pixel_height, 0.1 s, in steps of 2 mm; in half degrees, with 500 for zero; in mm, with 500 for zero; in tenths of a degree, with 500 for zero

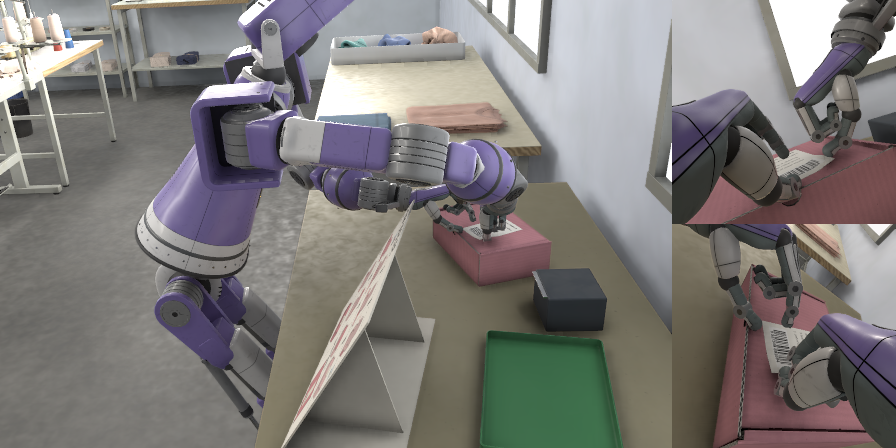R 301 700 1347, 1 100 3, 13 -3 99, 0, tips 21 59 109, 21 42 63, 6 40 64, -10 38 59. L 258 680 1413, 67 67 -31, -73 68 -9, 11, tips 16 -29 123, 15 -66 126, 6 -44 74, -10 -40 66. Base. Camera 1579, -2 43 90, 100 5 0

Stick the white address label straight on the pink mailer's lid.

R488240442500500500500t502505496i500499501m500499500r500500500 L463227443500500501531t500531501i499499500m500500499r500500500 B500500500
